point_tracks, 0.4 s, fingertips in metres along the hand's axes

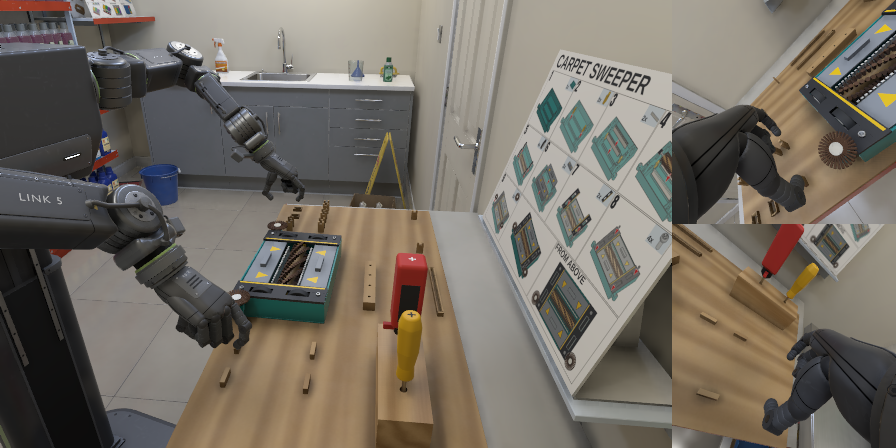R -165 161 599, -1 90 45, 95 15 -28, 37, tips 13 5 95, 13 74 96, 5 36 63, -8 34 55, -18 32 50. L -129 -61 1098, -1 90 45, -99 -7 11, 38, tips 13 -5 96, 13 -74 96, 6 -37 62, -8 -34 55, -18 -33 48. Base. Camera 548, 1 -90 -44
0: (203.4, 265.7, 0.545)
1: (196.4, 335.8, 0.606)
2: (232.8, 345.0, 0.591)
3 thumb: (0.013, 0.005, 0.095)
4 index: (0.013, 0.074, 0.096)
5 middle: (0.005, 0.036, 0.063)
6 ring: (-0.008, 0.034, 0.055)
7 little: (-0.018, 0.032, 0.050)
10: (281.4, 152.7, 1.044)
11: (272.4, 198.2, 1.101)
12: (294.8, 199.6, 1.095)
13 thumb: (0.013, -0.005, 0.096)
14 index: (0.013, -0.074, 0.096)
15 middle: (0.006, -0.037, 0.062)
16 ring: (-0.008, -0.034, 0.055)
17 little: (-0.018, -0.033, 0.048)
base: (0.000, 0.000, 0.000)

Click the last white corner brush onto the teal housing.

0: (200.0, 275.7, 0.521)
1: (193.2, 347.3, 0.583)
2: (230.4, 358.1, 0.566)
3 thumb: (0.013, 0.006, 0.095)
4 index: (0.013, 0.073, 0.096)
5 middle: (0.005, 0.037, 0.063)
10: (298.5, 142.1, 1.126)
11: (289.0, 185.0, 1.183)
12: (310.1, 186.3, 1.176)
15 middle: (0.006, -0.037, 0.061)
16 ring: (-0.008, -0.034, 0.054)
17 little: (-0.017, -0.032, 0.050)
